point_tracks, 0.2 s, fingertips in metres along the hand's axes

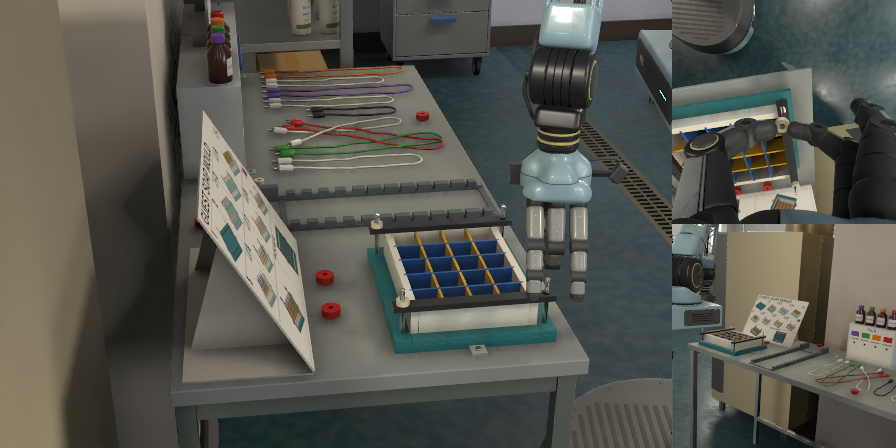R 316 53 1514, 1 92 39, -8 39 -92, 12, tips 0 -21 158, 30 95 176, 0 14 160, -30 97 175. Base. Camera 1736, -2 -90 -44
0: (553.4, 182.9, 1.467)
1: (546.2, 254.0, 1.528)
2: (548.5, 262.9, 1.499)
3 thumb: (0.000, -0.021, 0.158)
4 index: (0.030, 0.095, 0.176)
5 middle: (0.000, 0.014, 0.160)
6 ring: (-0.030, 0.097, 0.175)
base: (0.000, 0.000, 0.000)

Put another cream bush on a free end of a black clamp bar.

0: (555.5, 191.1, 1.473)
1: (548.9, 263.4, 1.528)
2: (550.4, 269.1, 1.510)
3 thumb: (0.000, -0.014, 0.155)
5 middle: (0.000, 0.005, 0.155)
6 ring: (-0.030, 0.094, 0.176)
